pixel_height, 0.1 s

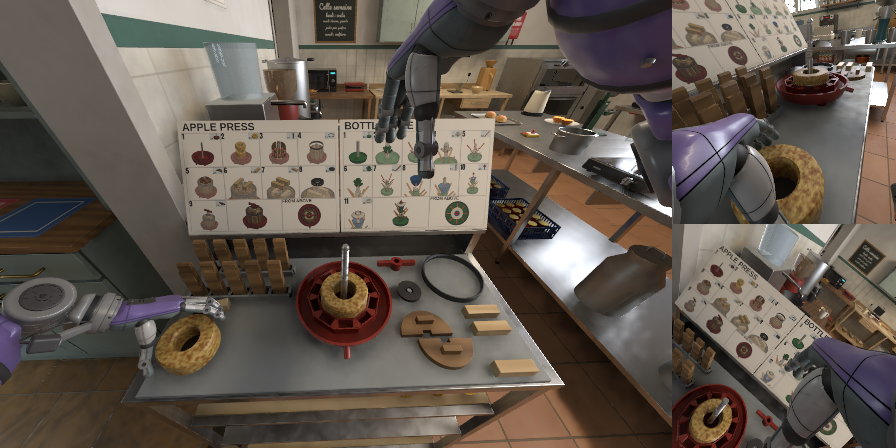R 81 96 276, 0 100 0, -21 0 98, 96, tips 15 -12 123, 21 106 124, 4 106 125, -13 107 122. L -297 468 209, 38 89 -26, -67 6 -74, 96, tips 15 24 116, 21 -118 117, 4 -118 119, -13 -119 115. Base. Head -12 38. Camera 517, 0 61 79, 100 0 0

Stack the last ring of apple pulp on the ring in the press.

R401147421 L188342049t489488505i501505503m499512503r500512505 B500500500 E500500
